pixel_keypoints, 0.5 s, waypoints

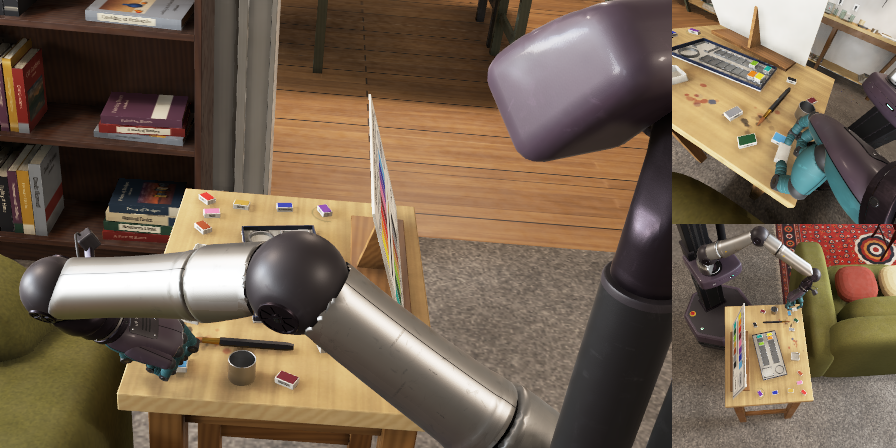R -250 192 1181, -13 62 78, 99 0 16, 14, tips 17 26 107, 17 67 108, 7 44 68, -10 40 60, -21 40 54. Base. Camera 818, 9 -85 -52

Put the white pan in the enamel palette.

R387555592378623586391622584t501507497i501492497m500500496r500501497l500502497
